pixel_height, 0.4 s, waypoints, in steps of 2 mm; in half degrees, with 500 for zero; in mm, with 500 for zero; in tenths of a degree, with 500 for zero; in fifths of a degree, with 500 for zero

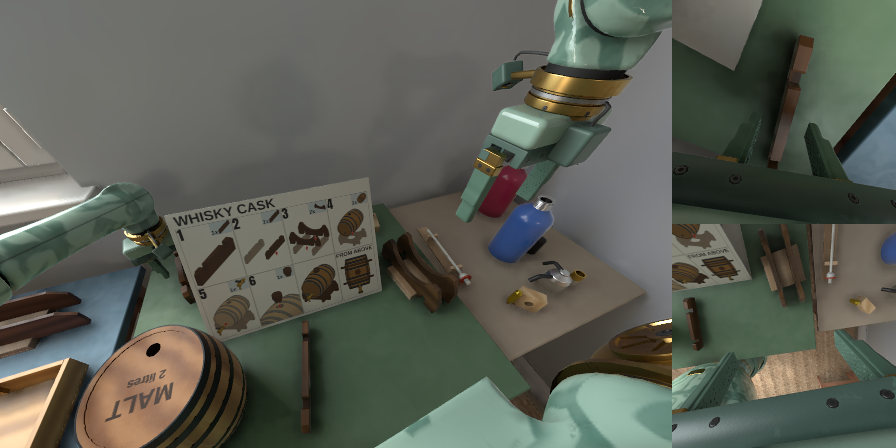R 228 194 247, 0 100 0, 92 0 39, 110. L -407 485 337, 0 100 -1, -82 -1 -57, 50. Base. Head -23 44. Camera 1313, 0 70 72, 100 0 0

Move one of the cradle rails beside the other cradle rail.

R499199559500500500500 L180270406501501500500 B500500500
